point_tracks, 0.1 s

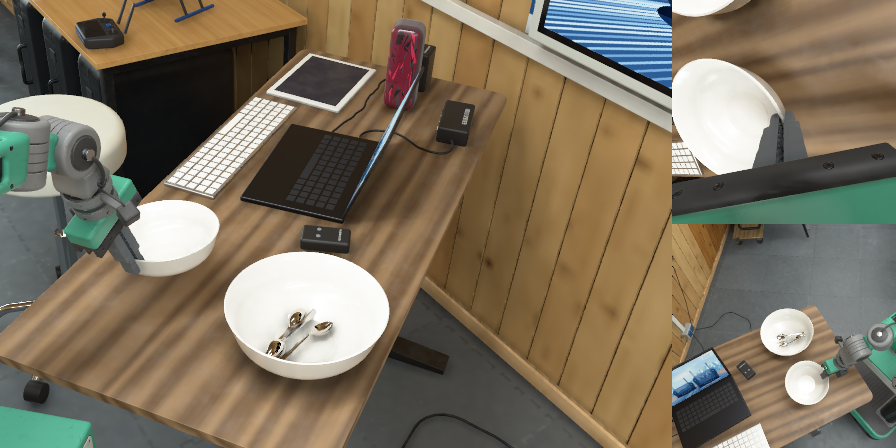R -312 59 1231, 15 61 78, -38 76 -52, 4. Camera 908, 7 -80 -60
0: (102.7, 213.7, 1.137)
1: (136.1, 255.5, 1.237)
2: (128.2, 267.6, 1.225)

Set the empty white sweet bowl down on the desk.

0: (96.8, 232.7, 1.160)
1: (126.8, 269.8, 1.263)
2: (119.6, 279.9, 1.253)
